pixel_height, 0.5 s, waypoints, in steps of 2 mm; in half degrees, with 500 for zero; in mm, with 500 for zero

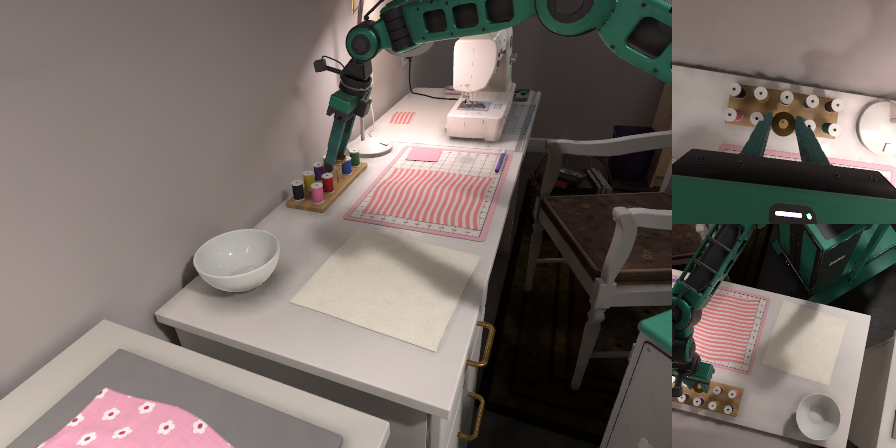R -34 393 996, -31 94 15, 43 0 90, 42. Camera 1241, -4 51 86, 100 8 0

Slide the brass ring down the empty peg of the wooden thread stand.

R335165409500500500490
